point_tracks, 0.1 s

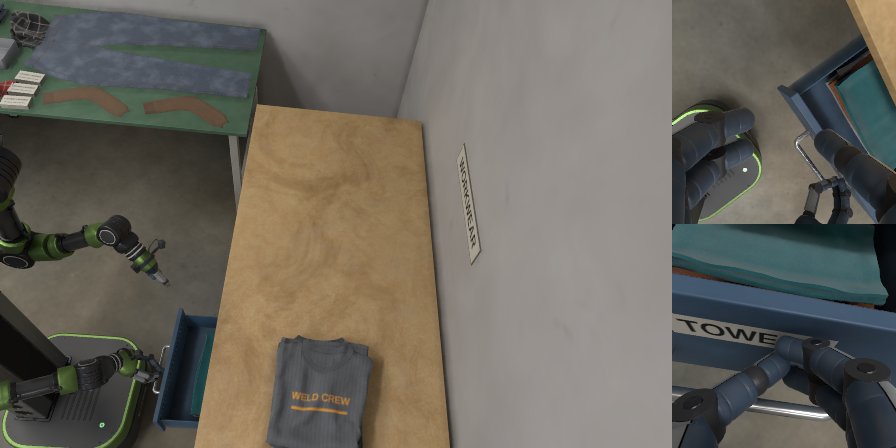R -587 489 1647, 70 42 58, 16 70 -70, 0, tips 0 -5 144, 12 3 146, -12 5 146. L -574 179 1622, 14 56 81, 75 48 -46, 41, tips 0 30 146, 12 -28 147, -12 -28 147. Base. Camera 2432, 10 -56 -82
0: (124.3, 360.9, 1.578)
1: (158.8, 367.4, 1.654)
2: (158.3, 372.9, 1.640)
3: (0.000, -0.005, 0.144)
4: (0.012, 0.003, 0.146)
5: (-0.012, 0.005, 0.146)
10: (142.9, 259.2, 1.524)
11: (165.2, 282.6, 1.608)
12: (154.4, 272.8, 1.636)
13: (0.000, 0.030, 0.146)
14: (0.012, -0.028, 0.147)
15: (-0.012, -0.028, 0.147)
base: (0.000, 0.000, 0.000)

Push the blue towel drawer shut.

0: (134.4, 361.7, 1.583)
1: (168.9, 368.0, 1.657)
2: (168.4, 373.4, 1.643)
3: (0.000, -0.003, 0.144)
10: (142.9, 259.3, 1.524)
11: (165.1, 282.7, 1.608)
12: (154.3, 272.8, 1.636)
